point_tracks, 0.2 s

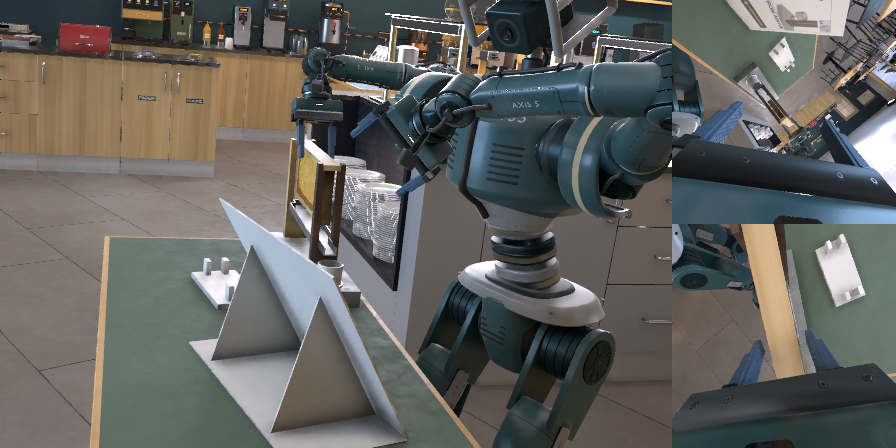R -45 -160 1849, -1 100 -9, -97 -3 -26, 58. L 74 -104 1324, -50 34 79, -62 -79 -5, 109. Base. Camera 598, 9 -96 -26
0: (315.7, 100.2, 1.859)
1: (331.9, 153.1, 1.859)
2: (298.5, 151.4, 1.839)
10: (424.2, 126.7, 1.229)
11: (356.2, 127.3, 1.321)
12: (404.9, 190.2, 1.327)
base: (0.000, 0.000, 0.000)

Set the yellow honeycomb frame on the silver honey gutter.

0: (315.7, 88.3, 1.859)
1: (331.9, 141.2, 1.859)
2: (298.5, 139.3, 1.838)
10: (424.3, 126.5, 1.228)
11: (356.3, 127.1, 1.320)
12: (405.0, 190.0, 1.327)
